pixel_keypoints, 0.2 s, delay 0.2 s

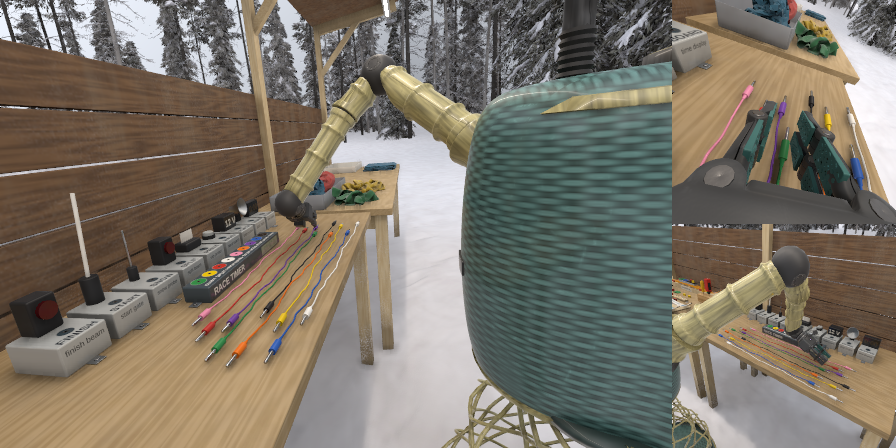R -104 -16 1251, 19 21 96, 98 -4 -18, 31. Base. Camera 368, -9 -96 -26

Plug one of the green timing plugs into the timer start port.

R465484501469496500479495502 B500500500
